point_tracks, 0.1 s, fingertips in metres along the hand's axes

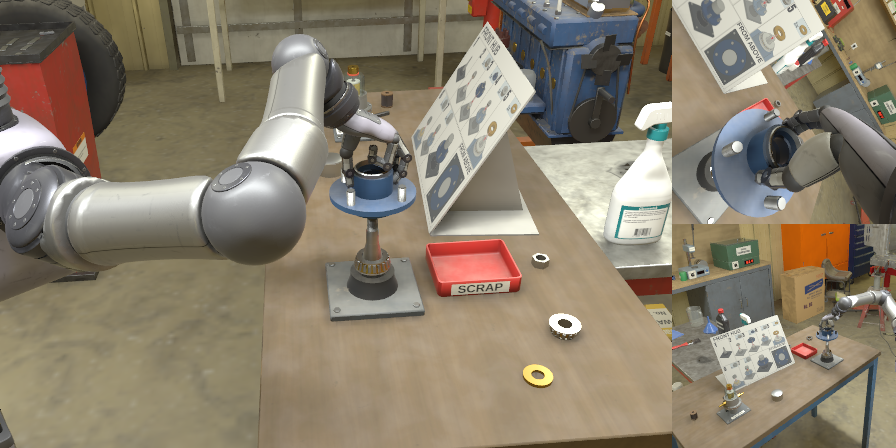R 51 -67 915, 2 85 52, 97 -14 20, 50, tips 12 9 105, 21 70 105, 5 71 105, -8 36 47. Base. Camera 619, -3 -85 -52
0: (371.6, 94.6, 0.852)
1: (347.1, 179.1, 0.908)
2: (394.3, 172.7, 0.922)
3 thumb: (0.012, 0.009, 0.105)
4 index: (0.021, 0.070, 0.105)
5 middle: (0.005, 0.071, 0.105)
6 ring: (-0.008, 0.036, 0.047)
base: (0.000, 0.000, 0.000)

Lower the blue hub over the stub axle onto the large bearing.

0: (372.2, 93.1, 0.848)
1: (352.9, 177.5, 0.905)
2: (390.2, 172.4, 0.916)
3 thumb: (0.017, 0.051, 0.090)
4 index: (0.018, 0.047, 0.101)
5 middle: (0.005, 0.049, 0.099)
6 ring: (-0.009, 0.037, 0.047)
